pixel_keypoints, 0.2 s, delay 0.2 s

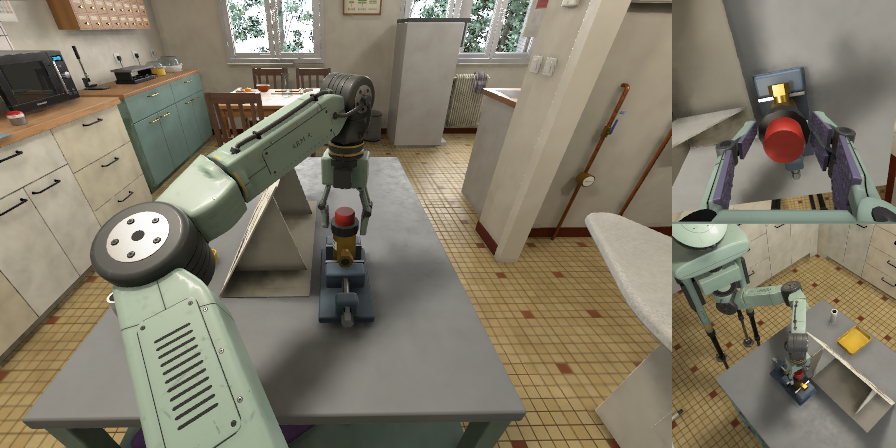R 18 -5 627, 0 83 55, 99 9 -14, 68. Base. Camera 487, 0 -83 -55

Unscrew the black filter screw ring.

R509415500492493498524497502
